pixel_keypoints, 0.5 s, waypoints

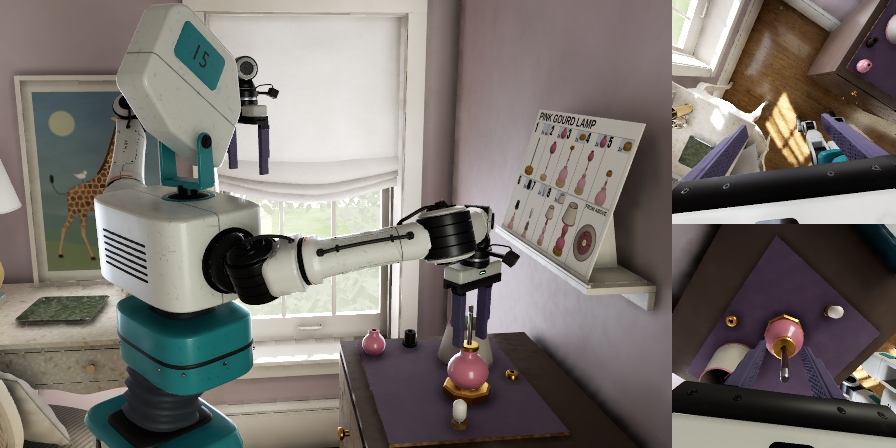R 287 242 1291, 0 97 24, -80 15 -58, 62. L -237 -153 1624, 0 97 24, 70 17 -70, 128. Base. Camera 1544, 0 -97 -25

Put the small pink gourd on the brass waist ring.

R635525485 L410347500 B500500500
